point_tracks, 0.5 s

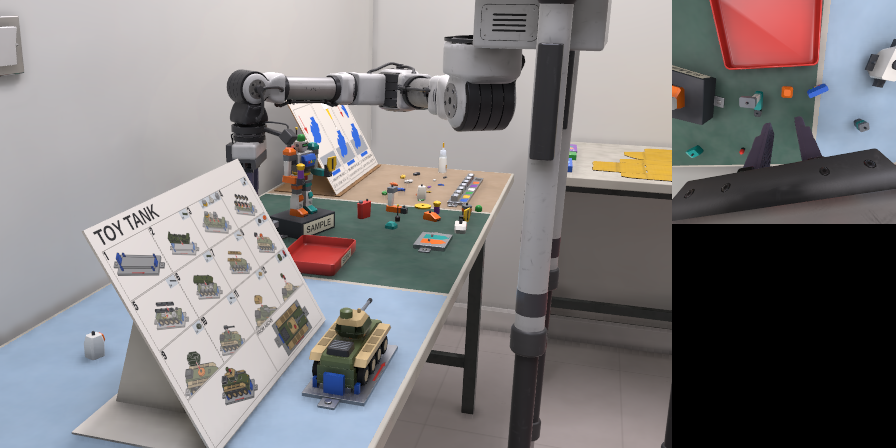R -171 -49 1571, 0 96 28, -11 28 -96, 30. Base. Camera 520, 1 -96 -28
0: (248.5, 139.4, 1.537)
1: (252.7, 195.4, 1.595)
2: (247.5, 201.6, 1.547)
base: (0.000, 0.000, 0.000)

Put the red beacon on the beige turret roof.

0: (220.3, 132.0, 1.658)
1: (227.2, 184.4, 1.715)
2: (216.7, 189.6, 1.669)
